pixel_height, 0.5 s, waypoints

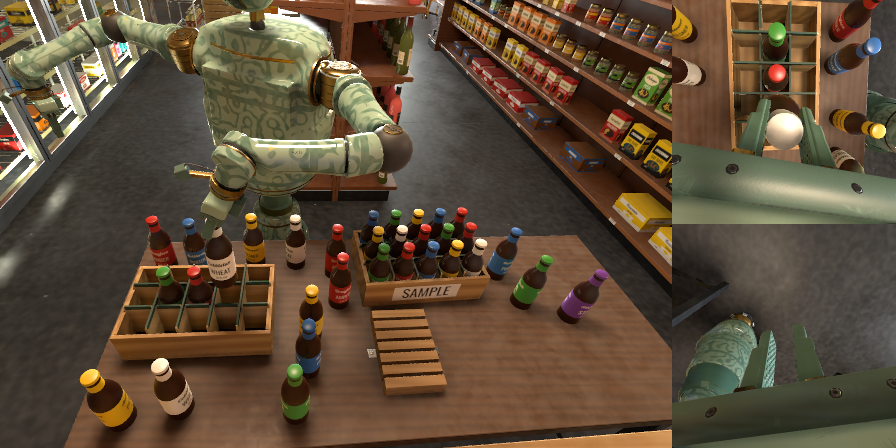R -884 637 1112, 1 100 1, -70 0 71, 20. L -239 553 590, -40 91 5, 13 0 99, 29. Base. Camera 898, 4 66 75, 100 -6 0

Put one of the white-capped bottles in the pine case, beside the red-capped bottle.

R057131261 L216257248500503500471 B500500500
